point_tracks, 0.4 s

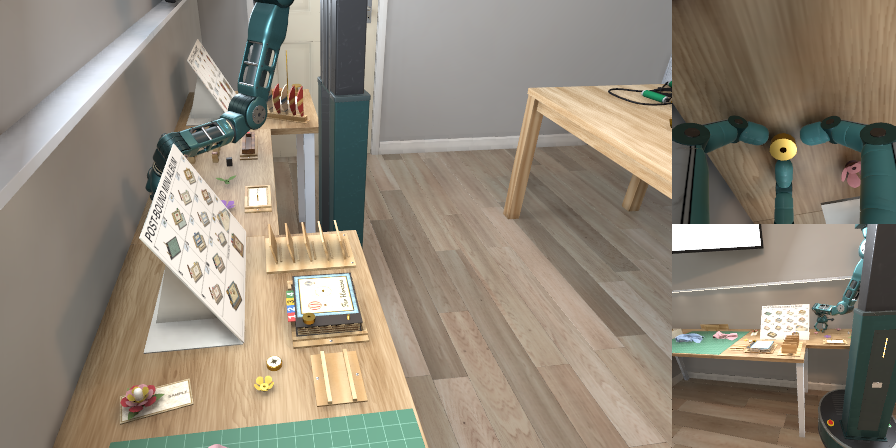R -469 -16 1409, -1 85 52, 79 33 -52, 36, tips 0 -26 137, 23 13 136, -23 13 137. Base. Camera 709, 1 -86 -52
0: (163.2, 179.3, 1.346)
1: (164.2, 214.2, 1.423)
2: (176.3, 220.5, 1.394)
3: (0.000, -0.026, 0.137)
4: (0.023, 0.013, 0.136)
5: (-0.023, 0.013, 0.137)
base: (0.000, 0.000, 0.000)

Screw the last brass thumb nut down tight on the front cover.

0: (163.4, 180.3, 1.347)
1: (164.6, 215.3, 1.423)
2: (176.1, 221.3, 1.396)
3: (0.000, -0.024, 0.137)
4: (0.021, 0.012, 0.137)
5: (-0.020, 0.012, 0.137)
base: (0.000, 0.000, -0.001)
